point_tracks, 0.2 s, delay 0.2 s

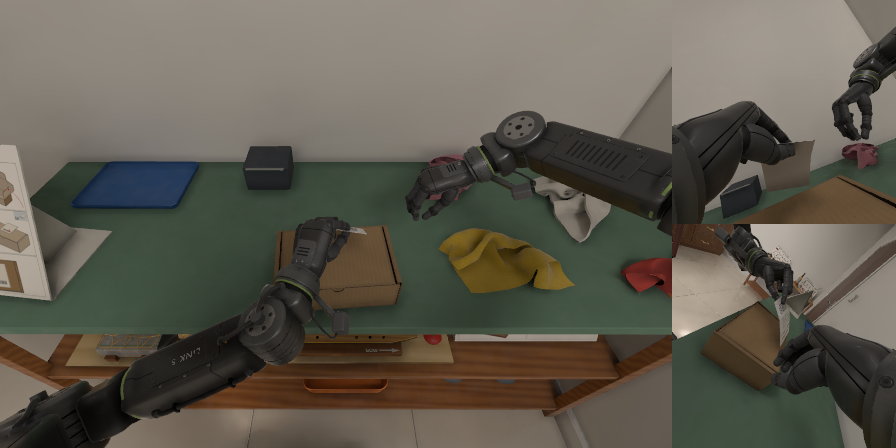R 163 -19 581, -24 68 69, -97 -14 -20, 8, tips 13 29 104, 20 50 105, 5 50 105, -8 33 56, -18 33 50. L 16 11 516, 52 -20 83, 4 98 21, 0, tips 13 -35 104, 14 -43 105, 5 -38 53, -9 -36 47, -18 -35 43. Base. Head 0 46. Camera 547, 0 -70 -72
0: (452.6, 161.4, 0.498)
1: (427.1, 214.2, 0.583)
2: (413.8, 212.0, 0.578)
3: (0.013, 0.029, 0.104)
4: (0.020, 0.050, 0.105)
5: (0.005, 0.050, 0.105)
6: (-0.008, 0.033, 0.056)
7: (-0.018, 0.033, 0.050)
10: (300.8, 248.4, 0.416)
11: (344.4, 235.1, 0.518)
12: (344.0, 223.6, 0.514)
13: (0.013, -0.035, 0.104)
14: (0.014, -0.043, 0.105)
15: (0.005, -0.038, 0.053)
16: (-0.009, -0.036, 0.047)
17: (-0.018, -0.035, 0.043)
base: (0.000, 0.000, 0.000)
head: (0.000, 0.798)

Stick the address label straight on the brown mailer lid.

0: (452.4, 161.4, 0.498)
1: (427.1, 214.2, 0.584)
2: (413.6, 212.0, 0.578)
3: (0.013, 0.029, 0.105)
10: (304.0, 266.8, 0.428)
11: (346.1, 250.4, 0.530)
12: (345.8, 239.1, 0.526)
13: (0.015, -0.042, 0.102)
14: (0.015, -0.035, 0.102)
